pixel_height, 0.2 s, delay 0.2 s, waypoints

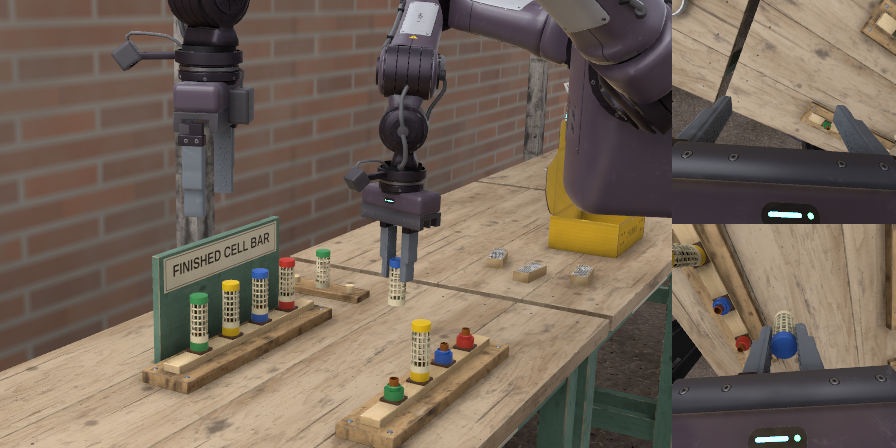R 98 407 1395, 0 100 0, -72 -1 70, 24. L -130 227 1058, 0 100 0, 13 0 99, 110. Base. Camera 549, 1 24 97, 100 -2 0

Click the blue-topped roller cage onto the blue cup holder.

R436278149500488499476 L209192322500500500500 B500500500
